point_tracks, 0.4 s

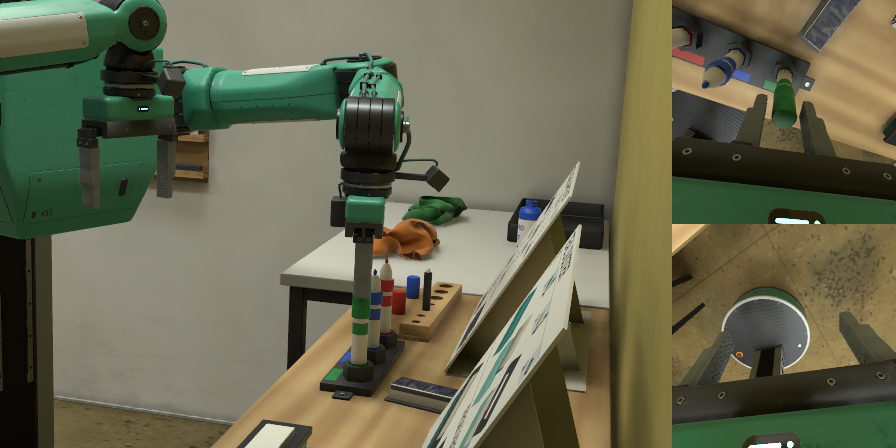R -258 -38 1209, -4 98 19, -58 13 -80, 110. L 35 79 1269, -4 98 19, -7 19 -98, 35. Base. Camera 453, 4 -98 -19
0: (128.5, 95.3, 1.187)
1: (166.1, 187.0, 1.261)
2: (87.2, 197.8, 1.157)
10: (365.9, 192.9, 1.246)
11: (360.7, 288.6, 1.242)
12: (362.6, 278.3, 1.296)
base: (0.000, 0.000, 0.000)

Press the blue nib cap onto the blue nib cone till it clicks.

0: (128.6, 95.4, 1.187)
1: (166.2, 187.0, 1.261)
2: (87.3, 197.8, 1.157)
10: (370.2, 151.3, 1.252)
11: (364.6, 246.5, 1.248)
12: (367.1, 237.9, 1.302)
